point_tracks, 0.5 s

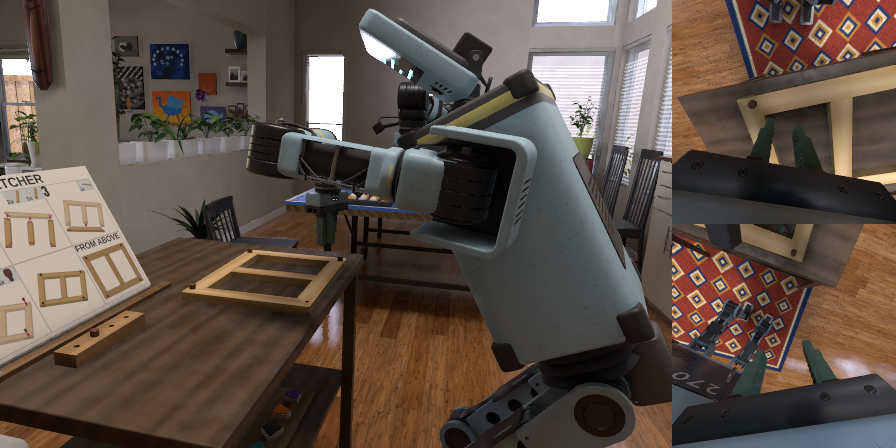R 182 -104 1209, -3 98 21, -28 -21 93, 50. L -25 39 1211, -4 97 22, -63 15 -76, 26. Base. Camera 1201, 3 -98 -21
0: (410.7, 132.9, 1.183)
1: (413.8, 183.4, 1.176)
2: (401.9, 179.7, 1.242)
10: (326.8, 191.3, 1.185)
11: (319.2, 240.2, 1.194)
12: (330.9, 237.1, 1.229)
base: (0.000, 0.000, 0.000)

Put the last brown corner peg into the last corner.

0: (410.5, 132.6, 1.183)
1: (413.6, 183.2, 1.176)
2: (401.7, 179.4, 1.241)
10: (283.0, 197.2, 1.076)
11: (276.6, 251.5, 1.080)
12: (287.6, 246.7, 1.124)
